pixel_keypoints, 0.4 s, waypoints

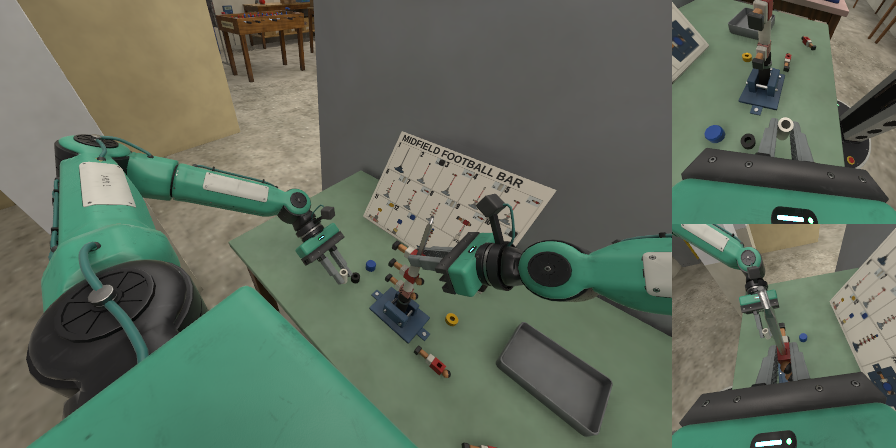R 158 62 488, -56 2 83, 72 -48 49, 18. L 17 126 631, 59 81 0, -69 50 -53, 19. Base. Camera 608, 0 -72 -69

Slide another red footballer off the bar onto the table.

R648556504578553506587540501 L477537560500599565507587558 B500500500
